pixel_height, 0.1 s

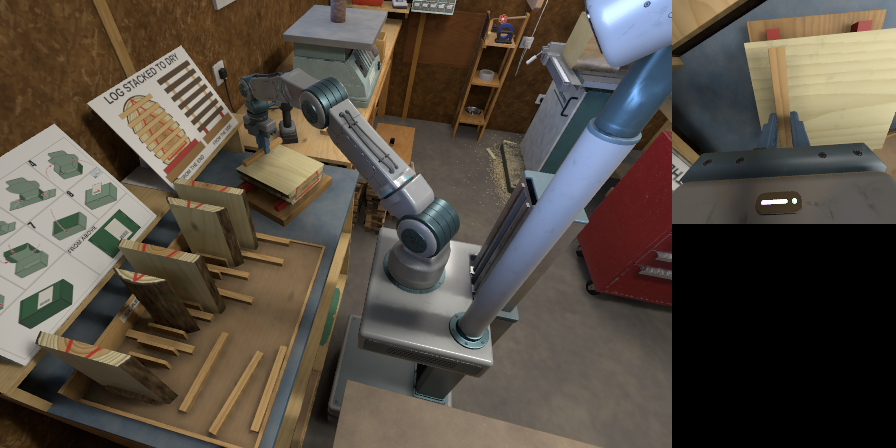R -246 678 995, 1 100 -1, 83 -1 -56, 17. Base. Camera 844, 1 73 68, 100 -2 0

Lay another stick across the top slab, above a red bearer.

R262148155500501500483 B500500500
